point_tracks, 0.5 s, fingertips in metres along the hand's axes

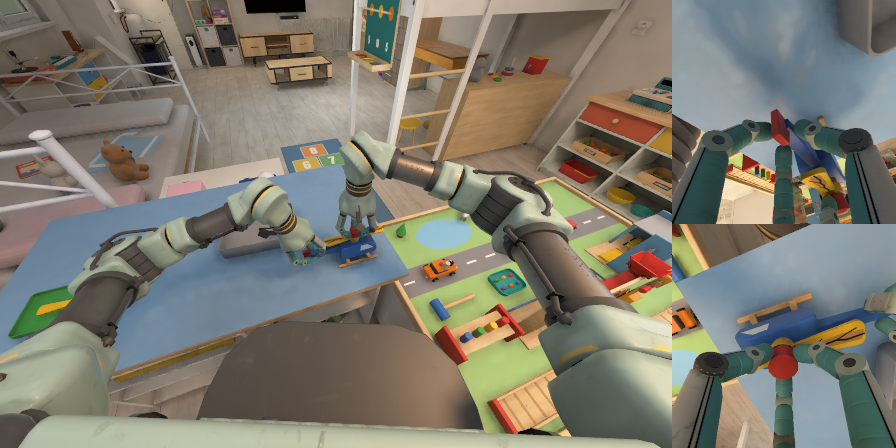R 52 19 633, 0 67 74, -86 -37 34, 25, tips 0 -20 146, 16 9 146, -19 11 146. L -67 83 636, 32 55 77, -32 -70 64, 21, tips 0 20 147, 15 -10 145, -15 -9 145. Base. Camera 595, 0 -67 -74
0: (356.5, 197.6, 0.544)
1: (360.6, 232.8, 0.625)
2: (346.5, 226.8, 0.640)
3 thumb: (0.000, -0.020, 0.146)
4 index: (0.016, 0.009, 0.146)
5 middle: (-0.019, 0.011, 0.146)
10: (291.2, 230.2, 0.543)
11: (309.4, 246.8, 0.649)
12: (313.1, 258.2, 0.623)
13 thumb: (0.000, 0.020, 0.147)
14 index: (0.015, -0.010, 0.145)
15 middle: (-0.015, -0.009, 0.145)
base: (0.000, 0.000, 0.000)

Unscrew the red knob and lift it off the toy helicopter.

0: (356.1, 197.2, 0.544)
1: (358.4, 230.1, 0.631)
2: (348.2, 228.8, 0.634)
3 thumb: (0.000, -0.009, 0.141)
4 index: (0.003, 0.002, 0.139)
5 middle: (-0.005, 0.003, 0.139)
10: (291.1, 230.2, 0.543)
11: (309.4, 246.7, 0.649)
12: (313.1, 258.3, 0.622)
13 thumb: (0.000, 0.019, 0.146)
14 index: (0.016, -0.010, 0.146)
15 middle: (-0.016, -0.009, 0.146)
